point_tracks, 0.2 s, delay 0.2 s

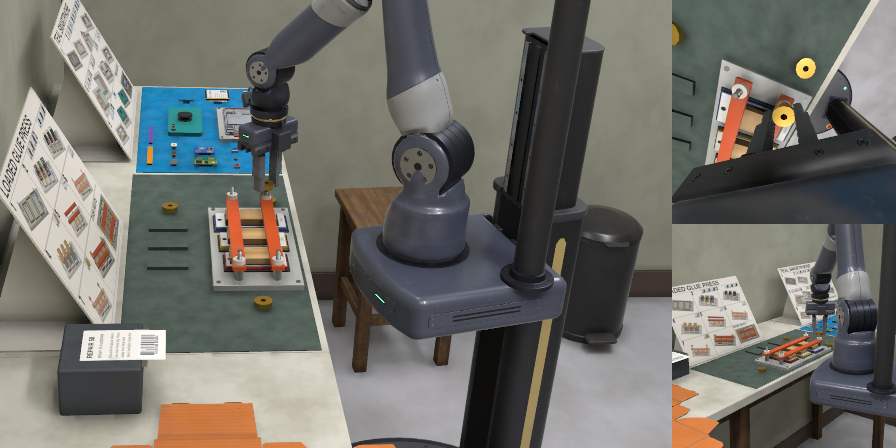R -130 -78 2017, -6 90 44, 67 -29 68, 28. Base. Camera 900, 7 -90 -44
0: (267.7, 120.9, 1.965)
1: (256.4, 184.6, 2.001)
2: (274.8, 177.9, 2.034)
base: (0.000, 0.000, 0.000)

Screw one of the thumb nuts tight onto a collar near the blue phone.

0: (267.5, 124.2, 1.968)
1: (257.7, 186.5, 2.009)
2: (273.3, 182.2, 2.031)
